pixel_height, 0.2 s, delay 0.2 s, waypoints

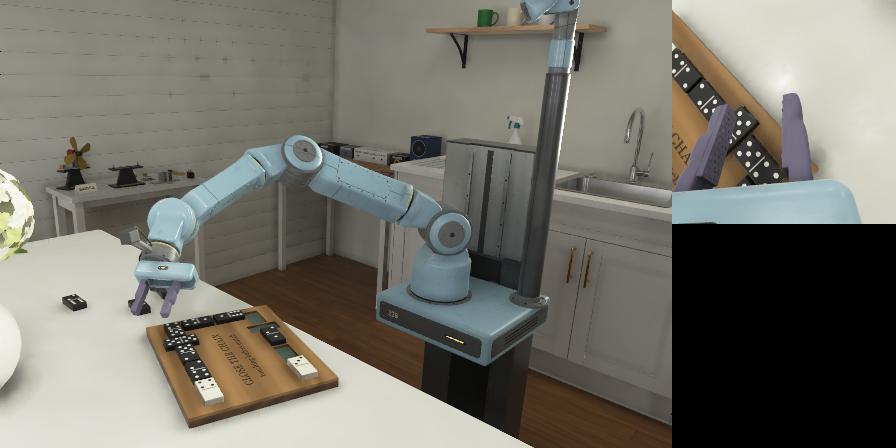R -325 407 868, -10 56 -82, -99 0 12, 41. Base. Camera 488, 1 27 96, 100 -3 0

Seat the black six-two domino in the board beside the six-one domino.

R113288082499550501500 B500500500
